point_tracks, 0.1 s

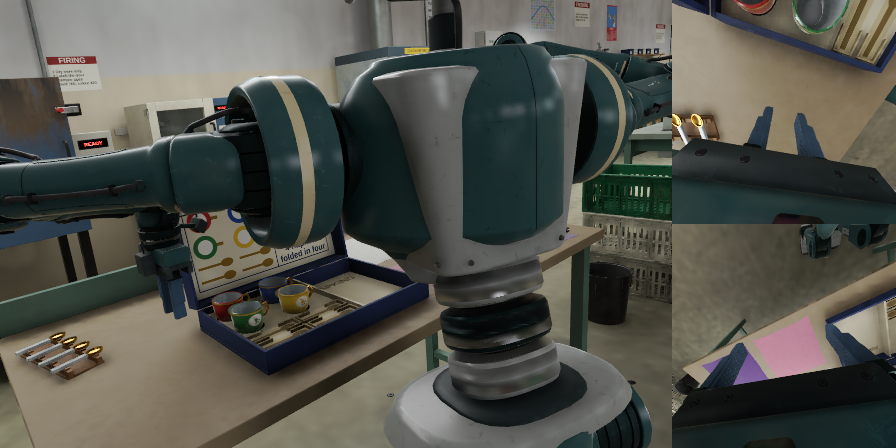R 359 -138 1003, 10 97 24, -90 19 -40, 110. L -289 151 876, 10 96 25, 68 12 -73, 31. Base. Camera 449, -10 -97 -24
0: (509.3, 95.4, 0.974)
1: (533.1, 151.5, 1.029)
2: (485.4, 159.9, 0.977)
10: (161.2, 243.5, 0.846)
11: (180.0, 310.9, 0.857)
12: (167.5, 303.9, 0.895)
base: (0.000, 0.000, 0.000)

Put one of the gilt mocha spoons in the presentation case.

0: (509.3, 95.5, 0.975)
1: (533.2, 151.5, 1.029)
2: (485.4, 160.0, 0.977)
10: (134.1, 250.2, 0.820)
11: (155.5, 319.0, 0.833)
12: (140.3, 312.8, 0.866)
